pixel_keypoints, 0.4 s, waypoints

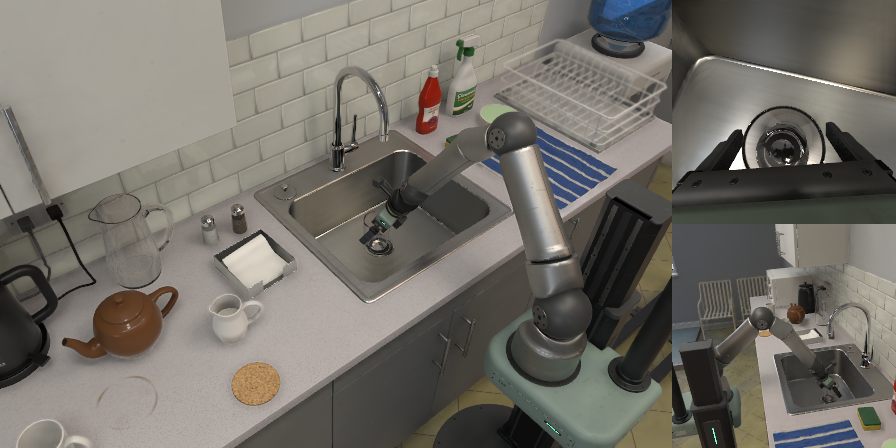R 112 11 1727, -43 45 78, 53 -57 62, 110. Base. Camera 1983, 1 -73 -68

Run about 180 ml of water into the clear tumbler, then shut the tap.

R564454472531504473552466474 B500500500
